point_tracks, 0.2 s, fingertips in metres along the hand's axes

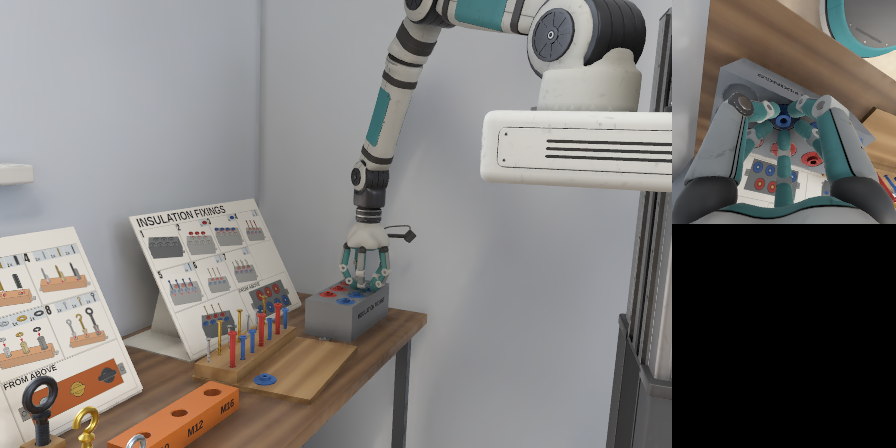R 69 141 1315, -3 99 16, -80 7 -60, 28, tips 0 -22 145, 21 -7 145, 13 17 145, -13 18 145, -22 -7 145. Base. Camera 432, 3 -99 -15
0: (366.8, 232.8, 1.297)
1: (372.3, 282.1, 1.330)
2: (356.7, 284.8, 1.301)
3 thumb: (0.000, -0.022, 0.145)
4 index: (0.021, -0.007, 0.145)
5 middle: (0.013, 0.017, 0.145)
6 ring: (-0.013, 0.018, 0.145)
7 little: (-0.022, -0.007, 0.145)
base: (0.000, 0.000, 0.000)

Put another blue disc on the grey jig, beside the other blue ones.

0: (366.9, 233.1, 1.295)
1: (374.2, 282.1, 1.332)
2: (355.0, 285.4, 1.297)
3 thumb: (0.000, -0.027, 0.147)
4 index: (0.025, -0.008, 0.147)
5 middle: (0.016, 0.022, 0.147)
6 ring: (-0.015, 0.021, 0.147)
7 little: (-0.026, -0.008, 0.147)
base: (0.000, 0.000, 0.001)
